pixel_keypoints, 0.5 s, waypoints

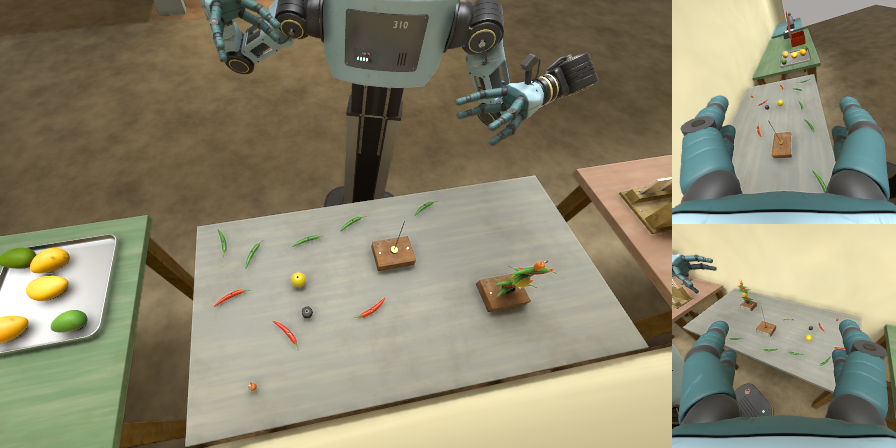R -192 -405 682, 53 84 -7, -82 50 -28, 112, tips 19 -66 131, 19 66 131, -19 66 131, -19 -66 131. L 313 -230 688, -91 40 9, -23 -66 71, 112, tips 19 66 131, 19 -66 131, -19 -66 131, -19 66 131. Base. Camera 1719, 0 -52 -86

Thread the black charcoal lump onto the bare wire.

R385160500438209500385239500 L691308500624326500657364500 B545556467
